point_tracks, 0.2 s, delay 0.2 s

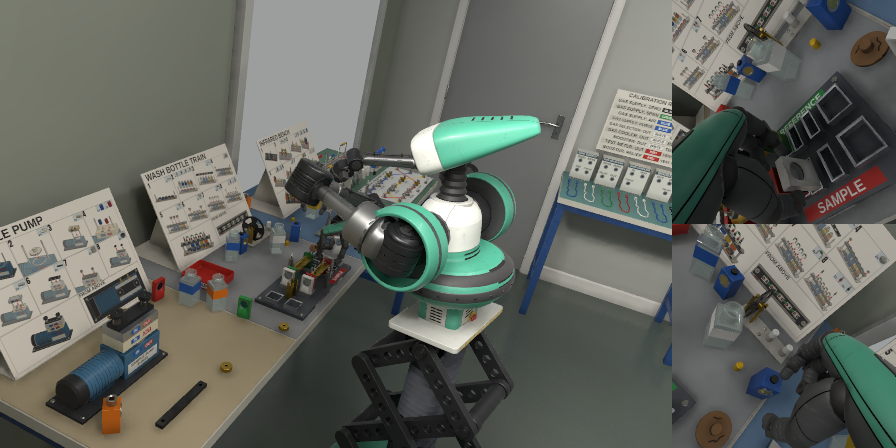R -77 -49 1860, -17 89 43, -98 -21 5, 25, tips 15 19 124, 16 75 125, 6 44 74, -10 40 66, -22 39 59. L -22 103 1714, -24 95 19, 91 29 -29, 26, tips 15 -18 124, 15 -74 125, 6 -44 68, -10 -42 60, -21 -39 54. Base. Camera 882, 17 -89 -42
0: (317.5, 175.1, 1.808)
1: (318.6, 209.8, 1.859)
2: (305.4, 207.0, 1.861)
3: (0.015, 0.019, 0.124)
4: (0.016, 0.075, 0.125)
5: (0.006, 0.044, 0.074)
6: (-0.010, 0.040, 0.066)
7: (-0.022, 0.039, 0.059)
10: (337.1, 219.3, 1.691)
11: (334.6, 258.8, 1.708)
12: (321.1, 254.3, 1.721)
13: (0.015, -0.018, 0.124)
14: (0.015, -0.074, 0.125)
15: (0.006, -0.044, 0.068)
16: (-0.010, -0.042, 0.060)
17: (-0.021, -0.039, 0.054)
base: (0.000, 0.000, 0.000)

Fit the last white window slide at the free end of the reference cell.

0: (317.6, 175.2, 1.808)
1: (318.6, 209.9, 1.859)
2: (305.5, 207.1, 1.861)
3: (0.015, 0.020, 0.124)
4: (0.016, 0.074, 0.125)
6: (-0.010, 0.040, 0.065)
10: (337.8, 215.1, 1.684)
11: (335.4, 254.8, 1.701)
12: (321.6, 250.2, 1.714)
13: (0.015, -0.019, 0.124)
14: (0.015, -0.076, 0.125)
15: (0.007, -0.044, 0.073)
16: (-0.010, -0.041, 0.064)
17: (-0.022, -0.040, 0.057)
